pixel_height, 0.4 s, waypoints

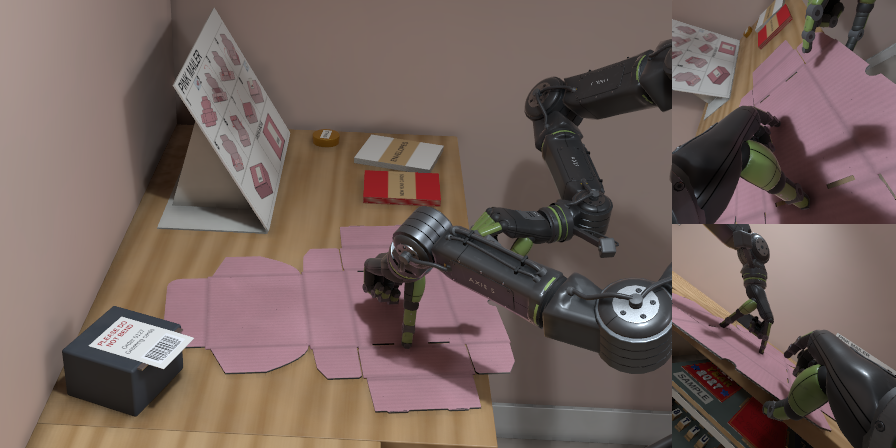R 242 847 1420, -70 66 -27, -62 -75 -23, 48, tips 15 4 125, 15 90 125, 6 44 75, -10 40 67, -21 39 60. L 113 860 1291, -8 100 -1, 18 1 -98, 74, tips 15 14 122, 15 -106 123, 6 -44 75, -10 -40 66, -22 -39 60. Base. Camera 872, 1 48 88, 100 -3 0

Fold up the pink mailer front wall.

R467261034500500500501t500500500i500500500m500500500r500500500l500500500 L396324000500500499485t501494502i500498500m500500500r500500500l500500500 B500500500
